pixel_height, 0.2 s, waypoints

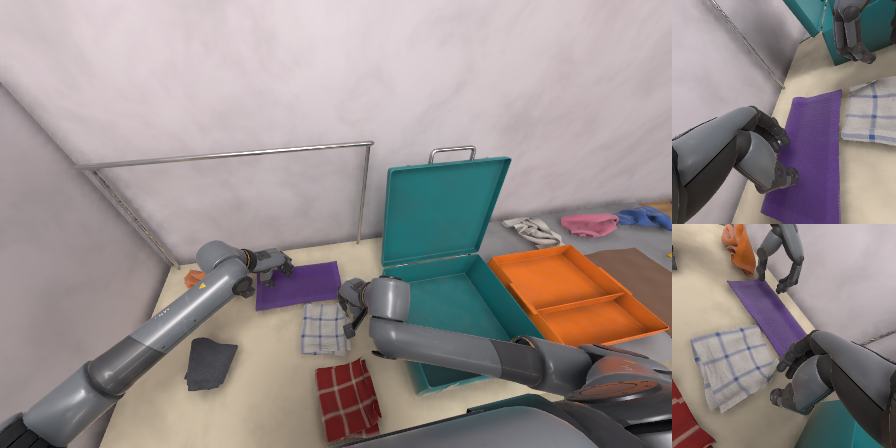R 42 595 261, 6 99 -9, -51 11 85, 26, tips 17 26 124, 25 68 125, 6 68 125, -14 68 121. L -172 595 364, 2 100 3, -67 4 -74, 34, tips 16 -22 123, 26 -72 124, 6 -72 124, -15 -72 121. Base. Head -10 45. Camera 682, 0 71 71, 100 0 0

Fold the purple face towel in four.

R352314084498495499501t500500500i500500500m500500500r500500500 L283275084500518500509t500506500i501494500m500494500r499494500 B500500500
